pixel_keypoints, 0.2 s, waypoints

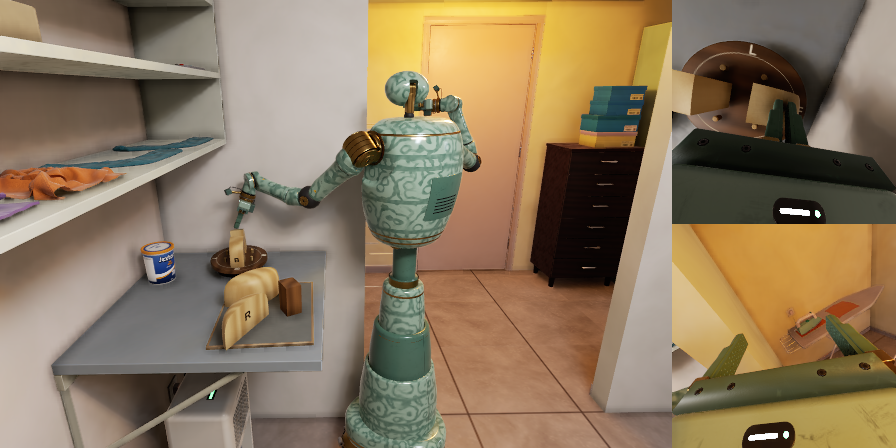R 349 -566 1982, -94 -3 34, 34 -12 93, 110. L -433 5 1786, -37 91 19, -17 -27 95, 6. Base. Camera 718, -1 -95 -31

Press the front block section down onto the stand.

R595324500 L410471504402506507401509500 B500500500
